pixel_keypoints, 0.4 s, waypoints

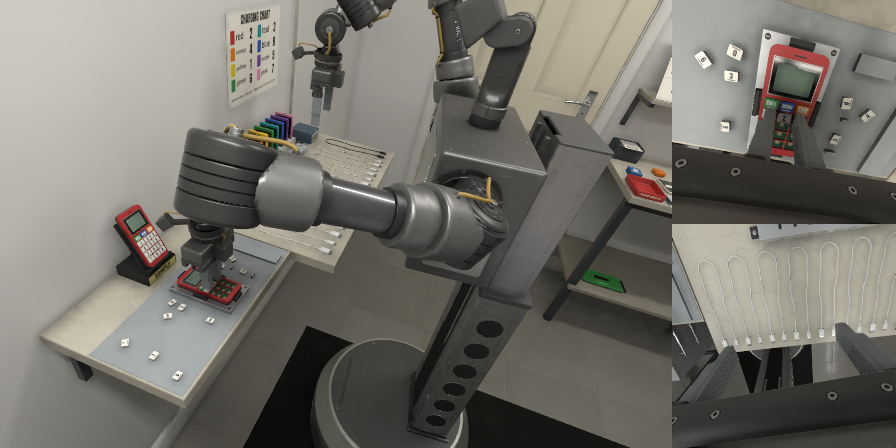R -39 -296 1015, -14 80 59, 23 -55 80, 110. L -263 116 807, -14 80 59, 33 -52 79, 20. Base. Camera 645, 14 -80 -59

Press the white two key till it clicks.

R490263500 L368520487378577488367596487 B500500500
